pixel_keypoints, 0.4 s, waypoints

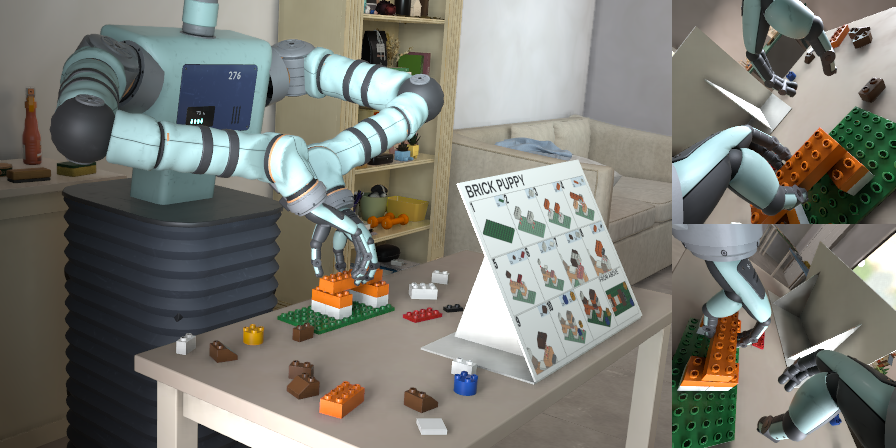R 3 73 1357, -5 98 21, 99 2 11, 43, tips 13 11 104, 17 67 105, 3 67 105. L 30 89 1469, -2 98 22, -75 -16 64, 25, tips 13 -17 104, 20 -54 105, 4 -55 105. Base. Camera 467, 5 -98 -22

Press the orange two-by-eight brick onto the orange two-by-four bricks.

R504456500479567500521568500t500500500i500500501m500500500 L517484501508583498522588505t502484497i497507498m499506498 B500500500
